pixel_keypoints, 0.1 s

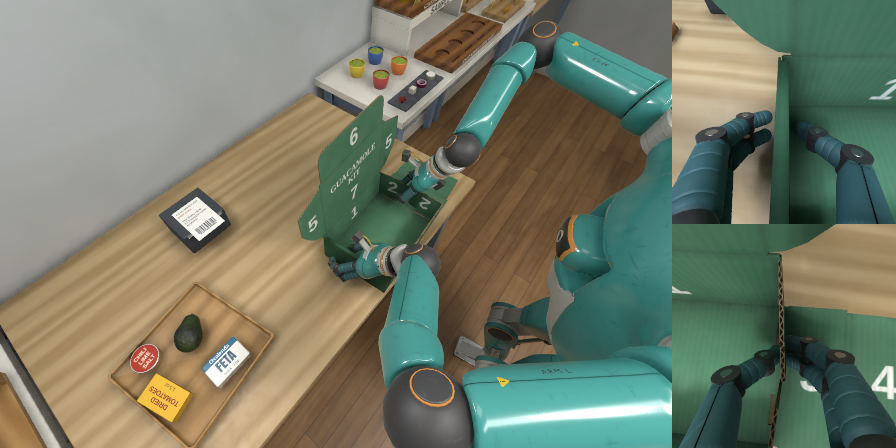R 177 -83 911, -40 32 86, 48 -73 49, 0, tips 0 -7 144, 12 7 146, -12 7 147. L 15 81 799, -60 3 80, 60 -64 48, 26, tips 0 22 145, 12 -21 146, -12 -21 147. Base. Camera 1564, -1 -56 -83

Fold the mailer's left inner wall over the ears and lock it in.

R590425502562457502564450502t500520489i500488495m500475484 L540562524509548515500564519t500498500i500500500m500502500 B500500500
